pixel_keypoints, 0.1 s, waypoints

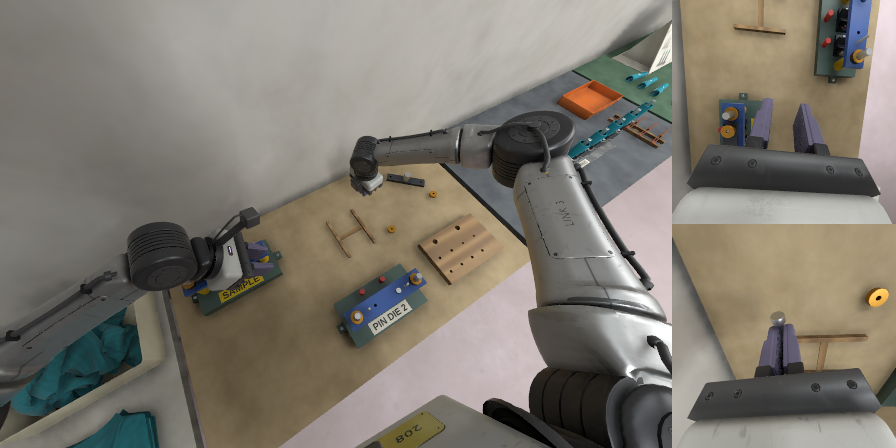R 99 -115 746, 12 37 92, 62 70 -36, 4. L -156 76 462, 51 18 84, 41 81 -42, 28. Base. Head -24 62. Camera 699, 0 -46 -89

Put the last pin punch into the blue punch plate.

R525417473524446476527449482 L374543526437559511430529510 B500500500 E501500
